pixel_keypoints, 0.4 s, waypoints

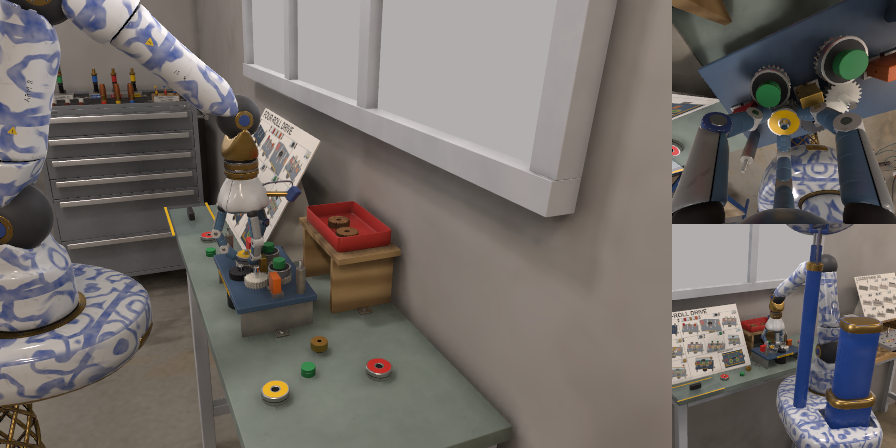R -166 53 976, -1 93 37, -48 32 -82, 33, tips 0 -25 146, 22 12 146, -21 12 146. Base. Camera 502, 2 -93 -37

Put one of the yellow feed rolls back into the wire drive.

R407450500420532503401550497t500497500i503501500m497502500
